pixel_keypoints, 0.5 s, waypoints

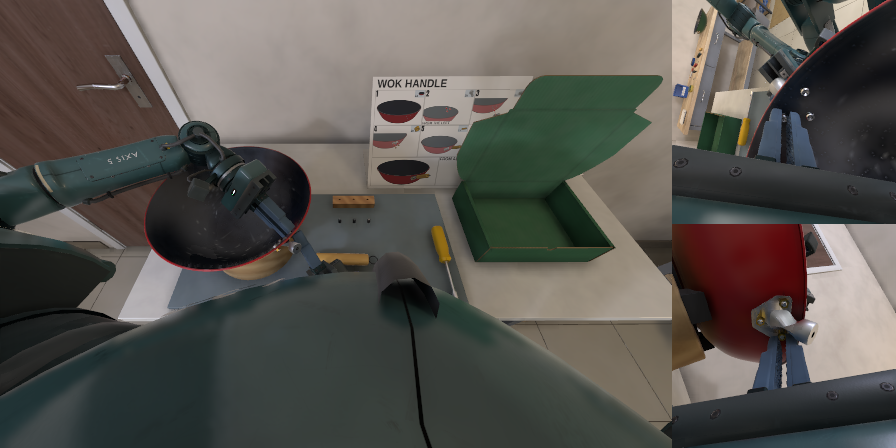R -70 27 466, -51 -85 -11, 24 -2 -97, 7. L -97 7 460, 69 71 14, -60 45 66, 8. Base. Head 12 55. Camera 1365, 0 -57 -82

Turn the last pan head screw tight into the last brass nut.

R495597489460521494464518514 L402435500446507495451500505 B500500500
